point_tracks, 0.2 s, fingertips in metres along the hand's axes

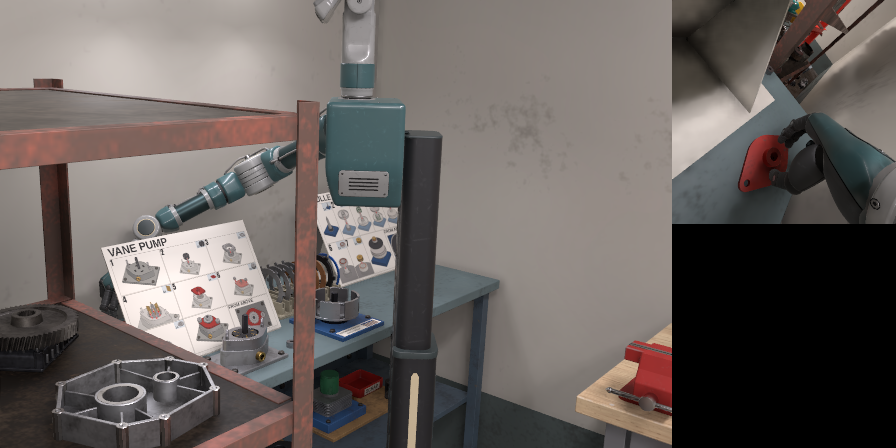R -543 228 1862, -11 96 27, -45 19 -87, 42, tips 15 18 124, 24 75 126, 6 75 126, -10 40 66, -21 39 60. Base. Camera 706, 3 -97 -23
0: (121.7, 268.6, 1.830)
1: (128.7, 309.7, 1.889)
2: (111.4, 316.9, 1.835)
3 thumb: (0.015, 0.018, 0.124)
4 index: (0.024, 0.075, 0.126)
5 middle: (0.006, 0.075, 0.126)
6 ring: (-0.010, 0.040, 0.066)
7 little: (-0.021, 0.039, 0.060)
base: (0.000, 0.000, 0.000)

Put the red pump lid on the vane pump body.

0: (121.6, 275.3, 1.832)
1: (127.8, 316.4, 1.888)
2: (112.3, 323.1, 1.840)
3 thumb: (0.015, 0.022, 0.124)
4 index: (0.024, 0.070, 0.126)
5 middle: (0.006, 0.071, 0.126)
7 little: (-0.020, 0.039, 0.059)
